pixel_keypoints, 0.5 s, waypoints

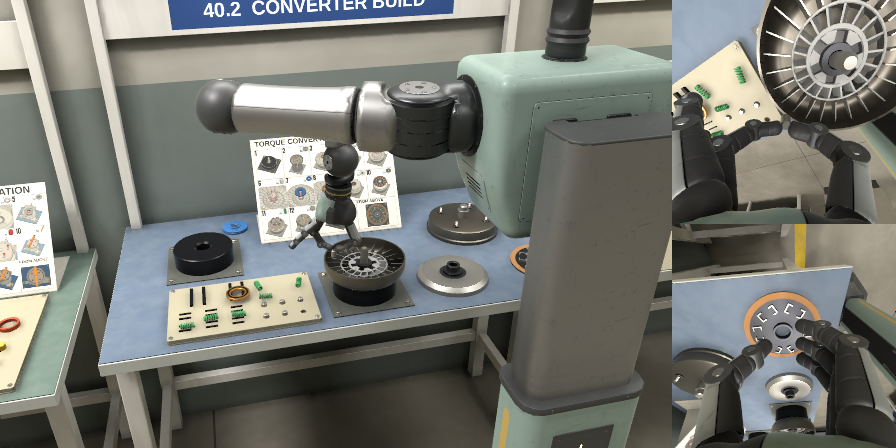R 623 -24 1529, -11 91 41, 22 42 -88, 27, tips 0 -23 145, 23 22 146, 0 21 146, -23 22 146. L -7 64 1386, -7 87 49, 94 22 -25, 5, tips 0 14 129, 23 -92 138, 0 -9 131, -23 -94 137. Base. Camera 827, -2 -88 -47

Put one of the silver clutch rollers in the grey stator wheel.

R751420500732478502744491497t500500500i500500500m500499499r500500500 L533457544532524543526520545t500488492i500503502m500518488r500504502 B500500500
